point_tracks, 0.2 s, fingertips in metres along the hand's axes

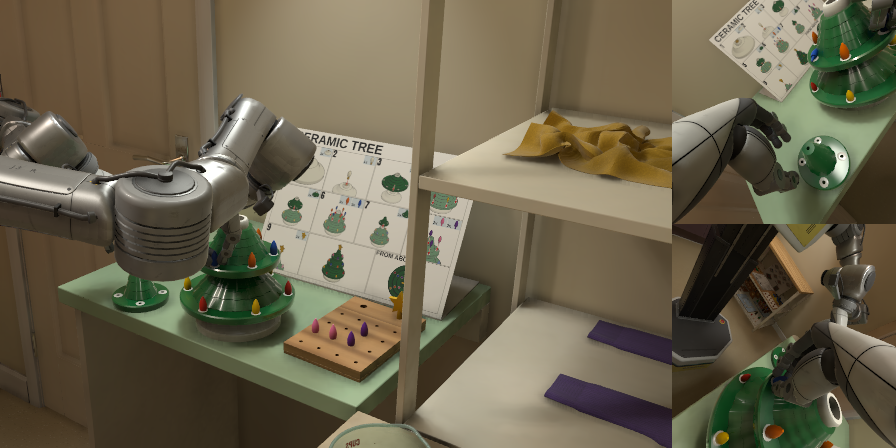R -198 51 1251, -6 82 56, -97 -18 15, 5, tips 17 39 134, 26 60 135, 7 59 135, -11 45 62. L -383 33 1400, -2 93 36, -82 19 -53, 44, tips 14 -21 134, 25 -81 135, 7 -81 135, -11 -44 71. Base. Camera 655, 2 -93 -36
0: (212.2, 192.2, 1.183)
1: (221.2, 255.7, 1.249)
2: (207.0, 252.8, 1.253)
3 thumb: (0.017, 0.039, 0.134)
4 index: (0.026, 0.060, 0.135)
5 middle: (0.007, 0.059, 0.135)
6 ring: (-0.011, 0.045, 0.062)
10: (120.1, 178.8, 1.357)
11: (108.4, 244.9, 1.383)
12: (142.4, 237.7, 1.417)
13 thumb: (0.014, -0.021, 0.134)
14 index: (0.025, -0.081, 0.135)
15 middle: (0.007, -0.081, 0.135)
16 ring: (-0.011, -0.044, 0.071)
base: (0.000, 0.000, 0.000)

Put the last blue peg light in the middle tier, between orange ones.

0: (212.2, 192.2, 1.183)
1: (219.9, 255.4, 1.249)
2: (208.3, 253.1, 1.252)
3 thumb: (0.015, 0.044, 0.133)
4 index: (0.025, 0.057, 0.134)
5 middle: (0.006, 0.057, 0.134)
6 ring: (-0.011, 0.046, 0.062)
10: (120.2, 178.8, 1.357)
11: (108.5, 244.9, 1.383)
12: (142.4, 237.8, 1.417)
13 thumb: (0.014, -0.020, 0.134)
